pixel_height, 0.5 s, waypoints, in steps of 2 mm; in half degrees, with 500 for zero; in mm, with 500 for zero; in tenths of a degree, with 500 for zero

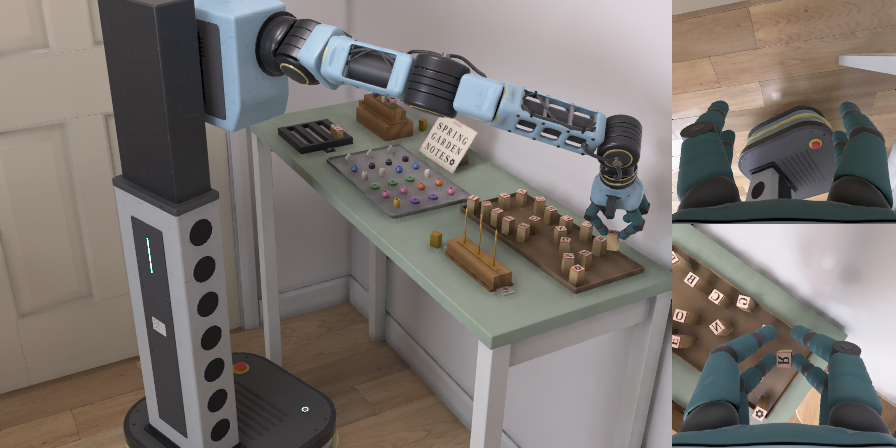R 495 719 1342, 22 88 41, 88 0 -47, 14, tips 19 -15 131, 19 15 131, -19 16 132, -19 -16 132. L -451 1161 1969, 0 100 0, 96 0 30, 112, tips 19 66 131, 19 -66 131, -19 -66 131, -19 66 131. Base. Camera 1626, -1 47 88, 100 1 0

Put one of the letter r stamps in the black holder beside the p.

R615221455500500500501t500500500i500500500m500498499r500502499 B500500500
